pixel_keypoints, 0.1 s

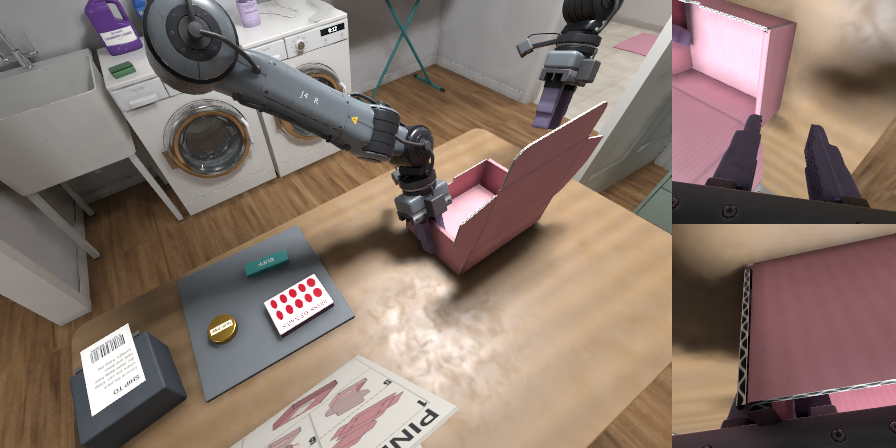R 200 38 650, 34 85 40, 84 -47 28, 19. L 427 -205 644, -13 91 40, 80 -14 58, 40. Base. Camera 1418, -9 -64 -76

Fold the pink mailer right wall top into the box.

R580455523588539515602527515 L734248501715348500703346501 B500500500
